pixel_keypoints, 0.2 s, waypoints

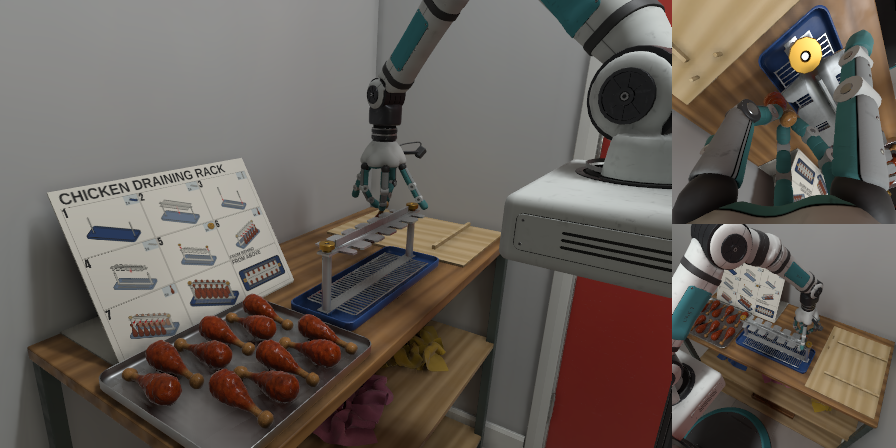R 109 -52 1148, -1 95 30, -57 24 -78, 14, tips 0 -16 147, 97 -31 142, 10 14 148, -8 9 145, -94 -31 143. Base. Camera 1234, 2 -95 -30

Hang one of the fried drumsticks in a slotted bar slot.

R546392500546465495541468505t500505498i504499496m496493496r501500500l500500500 B500500500
